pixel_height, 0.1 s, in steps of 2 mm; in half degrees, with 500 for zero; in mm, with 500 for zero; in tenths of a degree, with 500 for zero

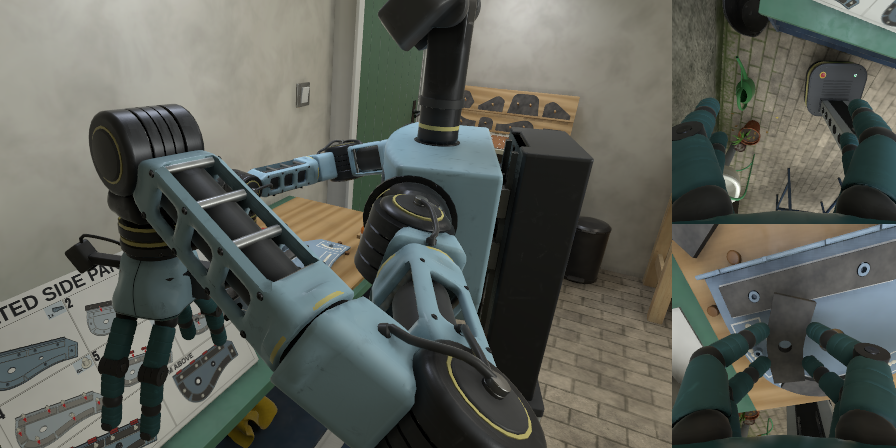R -182 546 962, 0 100 1, 65 -1 76, 32, tips 19 -20 131, 19 28 131, -19 26 131, -19 -21 131. L -146 320 381, 0 100 0, 23 0 97, 112, tips 19 66 131, 19 -66 131, -19 -66 131, -19 66 131. Base. Camera 1444, 2 38 92, 100 -5 0

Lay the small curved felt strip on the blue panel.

R243293443499460500486t500507498i500488497m500487496r500512496 L170369562 B500500500
